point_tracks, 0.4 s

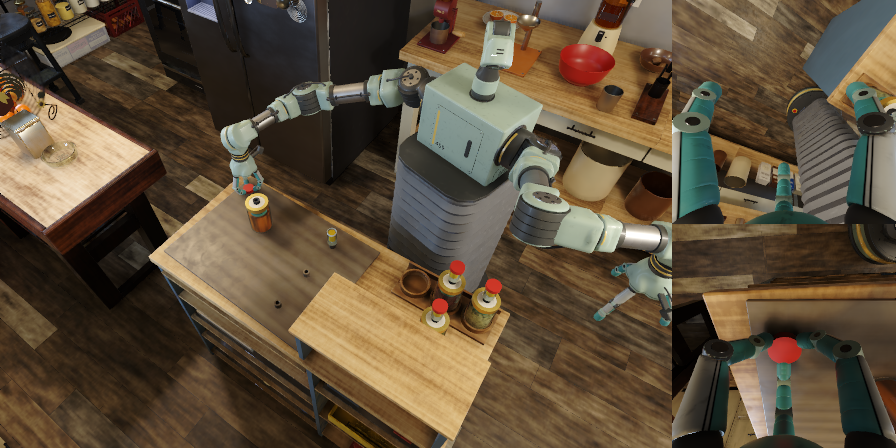R -319 -135 1633, 2 62 79, 39 72 -58, 31, tips 0 -22 145, 20 13 145, -22 12 145. L 674 181 1040, 1 62 79, -91 34 -25, 142, tips 0 82 147, 71 -41 147, -71 -41 147. Base. Camera 1221, -1 -62 -79
0: (241.4, 162.1, 1.539)
1: (245.5, 181.4, 1.648)
2: (249.4, 190.8, 1.619)
3: (0.000, -0.022, 0.145)
4: (0.020, 0.013, 0.145)
5: (-0.022, 0.012, 0.145)
10: (653.9, 273.8, 0.945)
11: (598.9, 314.6, 1.020)
12: (651.4, 288.1, 1.060)
13: (0.000, 0.082, 0.147)
14: (0.071, -0.041, 0.147)
15: (-0.071, -0.041, 0.147)
base: (0.000, 0.000, 0.000)

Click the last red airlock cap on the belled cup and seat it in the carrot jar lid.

0: (241.0, 156.1, 1.513)
1: (245.4, 177.4, 1.618)
2: (248.4, 184.1, 1.597)
3: (0.000, 0.003, 0.131)
4: (-0.011, -0.007, 0.123)
5: (0.012, -0.007, 0.122)
10: (654.0, 273.7, 0.945)
11: (599.0, 314.5, 1.020)
12: (651.4, 288.0, 1.060)
